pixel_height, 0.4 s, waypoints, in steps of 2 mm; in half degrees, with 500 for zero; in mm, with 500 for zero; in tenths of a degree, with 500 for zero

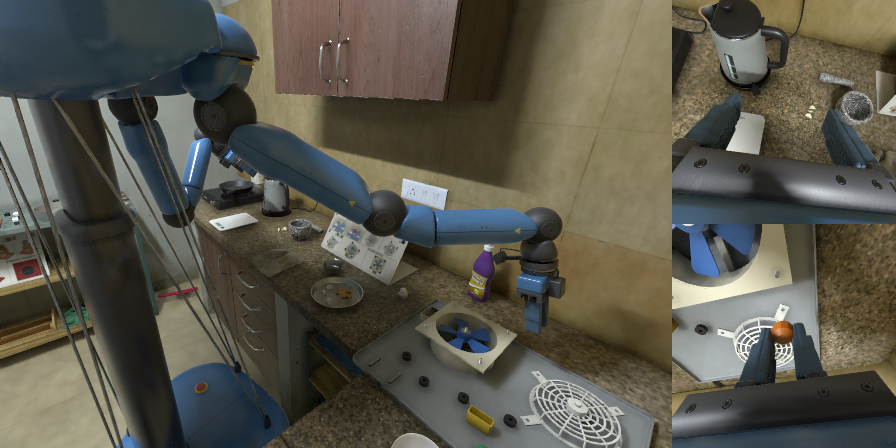R 454 456 552, 14 98 -16, 77 0 64, 24. L -371 317 1317, 53 71 47, 67 0 -75, 94. Base. Camera 1326, 1 39 92, 100 -3 0

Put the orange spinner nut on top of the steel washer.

R527318438496444512497 L246170505 B500500500
